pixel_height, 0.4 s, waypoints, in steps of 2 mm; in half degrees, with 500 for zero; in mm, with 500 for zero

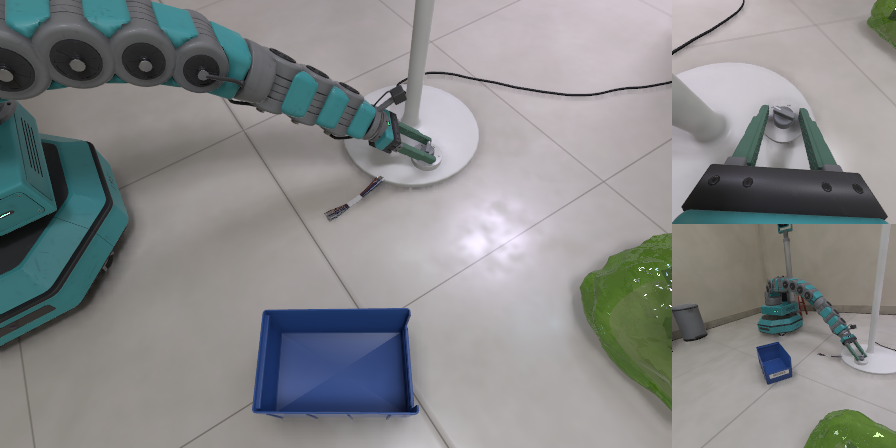R 150 663 563, 80 60 4, 5 0 -100, 44. Camera 716, -7 86 50, 100 8 0

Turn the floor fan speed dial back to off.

R426148027500500500460
